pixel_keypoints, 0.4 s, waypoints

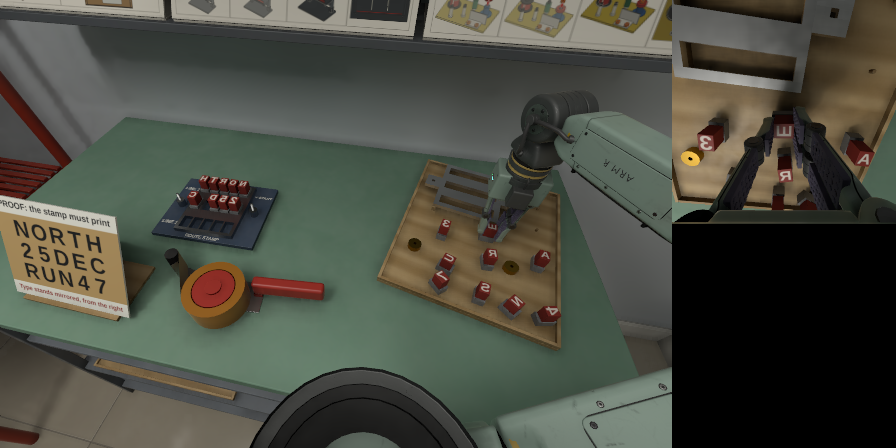R 318 6 632, 0 65 76, 95 24 -20, 21. Base. Head 12 49. Camera 1335, 0 -65 -76

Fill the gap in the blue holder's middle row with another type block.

R677394419639468429658473434
